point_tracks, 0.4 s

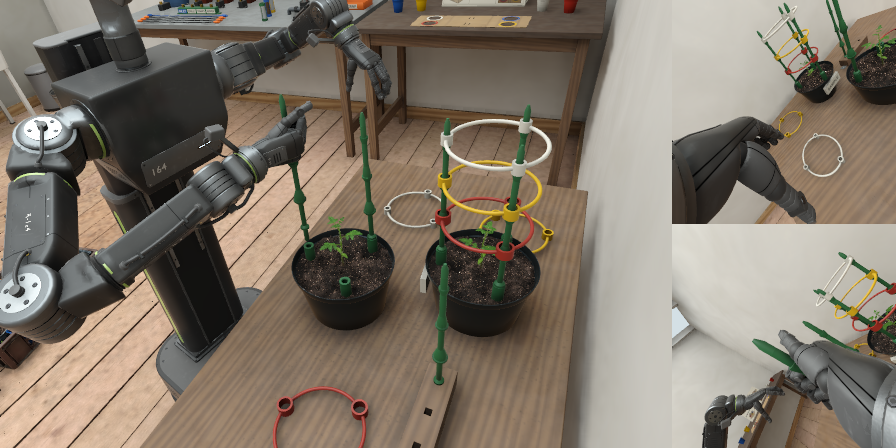R -81 -197 796, 8 -78 62, 100 2 -10, 0, tips 54 81 66, 18 39 60, 4 39 56, -10 36 50, -24 36 45. L 70 -322 1082, 11 78 62, -77 -33 55, 81, tips 13 10 103, 18 -89 104, 3 -90 105, -11 -90 102, -24 -88 86. Base. Camera 737, -11 -78 -62
0: (279.2, 159.0, 0.721)
1: (284.2, 112.8, 0.797)
2: (295.2, 112.8, 0.795)
3: (0.054, 0.081, 0.066)
4: (0.018, 0.039, 0.060)
5: (0.004, 0.039, 0.056)
6: (-0.010, 0.036, 0.050)
7: (-0.024, 0.036, 0.045)
10: (360.2, 39.3, 1.008)
11: (347.6, 87.1, 1.109)
12: (381.0, 93.9, 1.054)
13: (0.013, 0.010, 0.103)
14: (0.018, -0.089, 0.104)
15: (0.003, -0.090, 0.105)
16: (-0.011, -0.090, 0.102)
17: (-0.024, -0.088, 0.086)
base: (0.000, 0.000, 0.000)

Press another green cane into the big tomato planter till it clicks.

0: (281.9, 169.2, 0.735)
1: (286.5, 123.0, 0.811)
2: (297.4, 123.0, 0.809)
3: (0.054, 0.080, 0.067)
4: (0.019, 0.040, 0.058)
5: (0.004, 0.040, 0.055)
6: (-0.010, 0.037, 0.048)
